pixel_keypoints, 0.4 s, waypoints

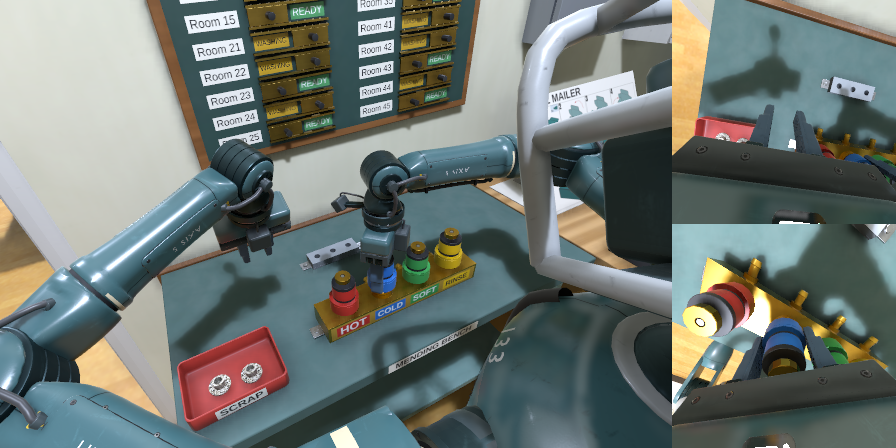R 85 95 657, 6 82 57, 35 -56 76, 53. L -139 48 612, -10 56 83, 89 -31 32, 29. Base. Camera 552, -7 -80 -59

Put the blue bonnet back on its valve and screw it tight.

R545498504540593507548559499 L413479500433532500407546500 B500500500
